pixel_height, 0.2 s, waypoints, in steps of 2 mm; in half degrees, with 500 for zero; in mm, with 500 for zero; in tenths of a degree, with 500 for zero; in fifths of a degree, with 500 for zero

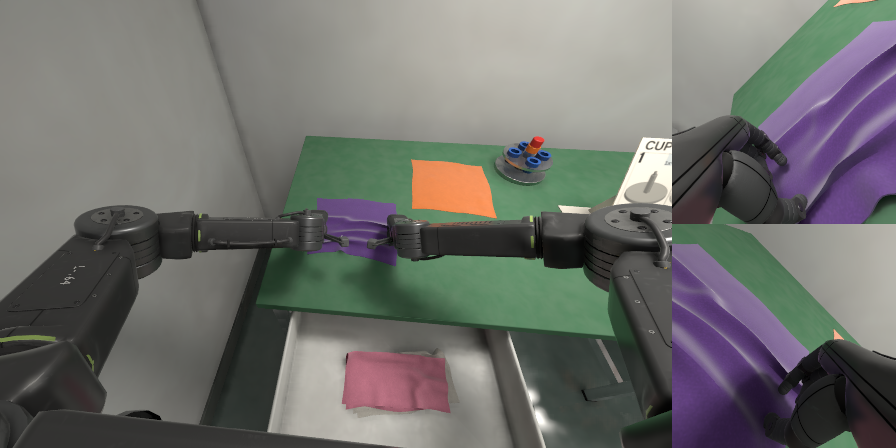R 148 577 431, 1 99 14, 7 -14 99, 10, tips 13 26 102, 13 62 105, 5 36 62, -8 34 54, -18 33 49. L -39 576 445, 1 99 14, -7 14 -99, 19, tips 14 -21 103, 12 -68 105, 5 -37 62, -8 -34 56, -18 -33 50. Base. Head 5 50. Camera 1440, 0 77 64, 100 0 0

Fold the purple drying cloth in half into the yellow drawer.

R389238430500500500530t500473502i499507500m500500500r500500501l500500501 L321235430499500500526t498527500i500500500m500500501r500500500l500500500 B500500500
